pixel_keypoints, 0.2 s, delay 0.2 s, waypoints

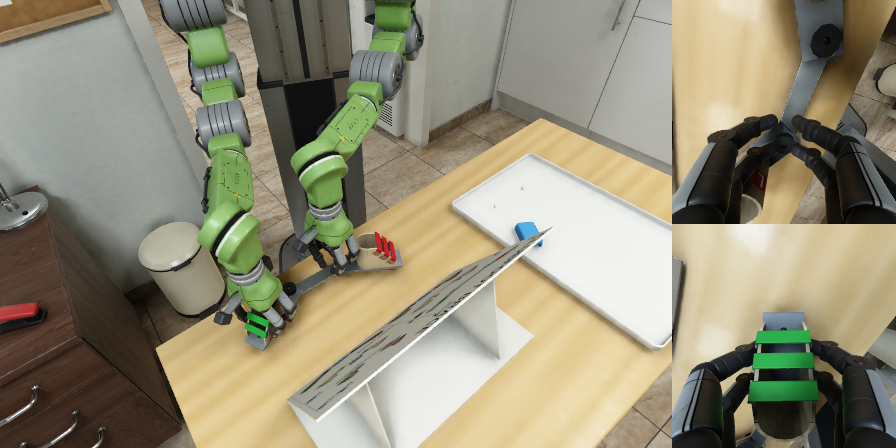R -133 184 787, 10 69 72, -88 -27 38, 39, tips 19 -27 145, 18 28 145, -18 28 145, -18 -27 145. L -5 78 851, 9 69 72, -76 -41 49, 14, tips 18 15 147, 18 -15 147, -18 -15 147, -18 16 147. Base. Camera 713, -10 -69 -72

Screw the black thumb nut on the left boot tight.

R417588503441647507422635500t500534484i499451472m499450471r499548473 L488489518495537522493559510t500500500i500500500m500499500r500500501 B500500500
